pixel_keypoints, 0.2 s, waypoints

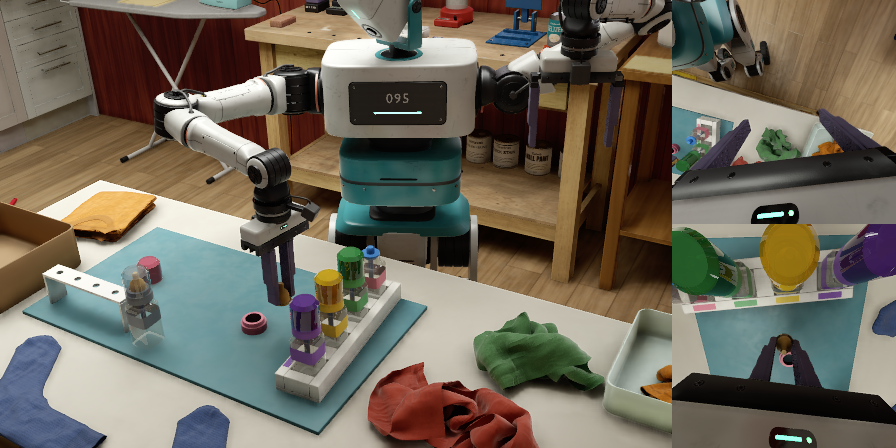R -104 131 1471, 5 88 47, -66 38 -65, 28. L 444 -161 1475, 5 88 48, 99 1 -13, 128. Base. Camera 916, -5 -88 -48

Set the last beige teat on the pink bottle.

R455489509466564509454579510 L737282500 B500500500
